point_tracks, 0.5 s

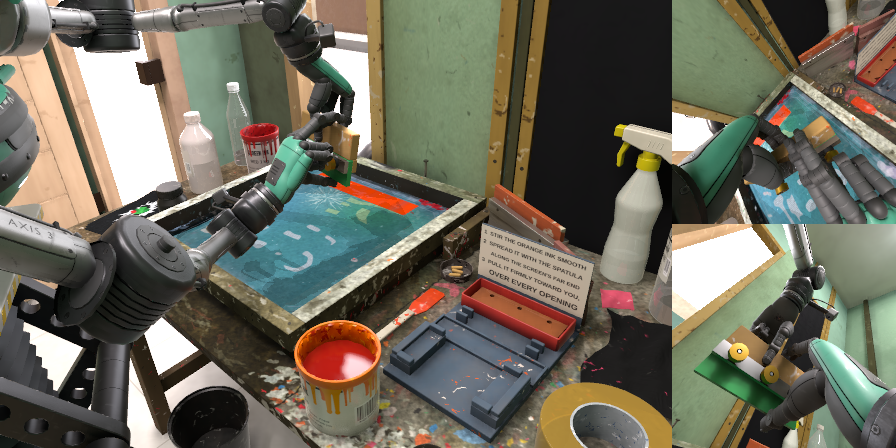R -5 -124 896, 82 -20 53, 7 -89 -44, 96, tips 15 -10 124, 23 103 125, 7 104 126, -10 42 58, -22 41 52. L -18 -155 922, -17 91 38, -82 8 -57, 12, tips 15 -33 123, 23 -61 125, 5 -60 124, -10 -42 57, -22 -41 52. Base. Camera 597, -7 -86 -51
0: (269.7, 159.9, 0.832)
1: (330.2, 181.9, 0.921)
2: (334.6, 116.6, 0.870)
3: (0.015, -0.010, 0.124)
4: (0.023, 0.103, 0.125)
5: (0.007, 0.104, 0.126)
6: (-0.010, 0.042, 0.058)
7: (-0.022, 0.041, 0.052)
10: (336.6, 64.2, 0.877)
11: (317.1, 134.2, 0.913)
12: (332.3, 134.5, 0.932)
13: (0.015, -0.033, 0.123)
14: (0.023, -0.061, 0.125)
15: (0.005, -0.060, 0.124)
16: (-0.010, -0.042, 0.057)
17: (-0.022, -0.041, 0.052)
base: (0.000, 0.000, 0.000)

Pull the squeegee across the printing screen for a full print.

0: (262.2, 160.9, 0.824)
1: (324.0, 183.0, 0.913)
2: (328.1, 117.2, 0.862)
3: (0.015, -0.012, 0.123)
4: (0.023, 0.106, 0.125)
5: (0.007, 0.106, 0.125)
6: (-0.010, 0.041, 0.064)
7: (-0.022, 0.040, 0.058)
10: (336.6, 63.5, 0.877)
11: (319.9, 133.6, 0.916)
12: (329.4, 133.8, 0.927)
13: (0.022, -0.079, 0.094)
14: (0.019, -0.033, 0.112)
15: (0.004, -0.037, 0.111)
16: (-0.010, -0.043, 0.056)
17: (-0.022, -0.042, 0.051)
